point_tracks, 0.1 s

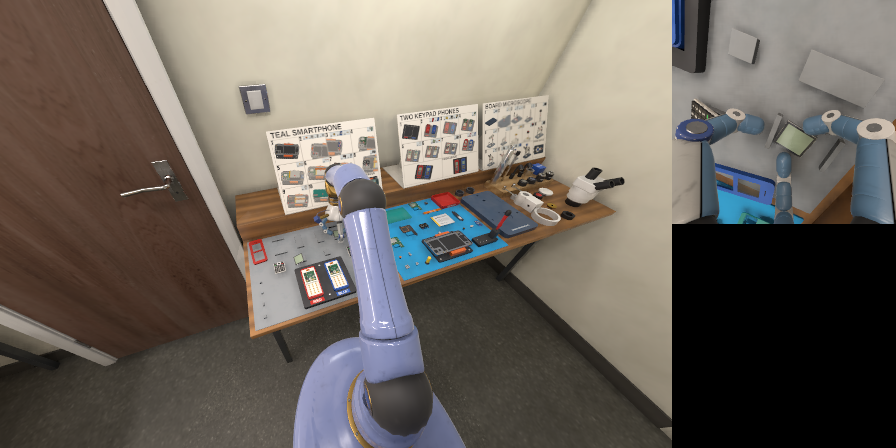R 9 47 886, 4 84 54, -17 -53 83, 47, tips 0 -32 133, 27 15 132, -27 16 132. Base. Camera 648, 0 -72 -69
0: (336.1, 208.4, 0.821)
1: (338.9, 239.9, 0.858)
2: (335.9, 230.3, 0.913)
3: (0.000, -0.032, 0.133)
4: (0.027, 0.015, 0.132)
5: (-0.027, 0.016, 0.132)
base: (0.000, 0.000, 0.000)

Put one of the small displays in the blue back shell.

0: (336.1, 208.5, 0.821)
1: (338.8, 239.4, 0.862)
2: (336.1, 230.9, 0.910)
3: (0.000, -0.028, 0.133)
4: (0.023, 0.013, 0.133)
5: (-0.023, 0.014, 0.133)
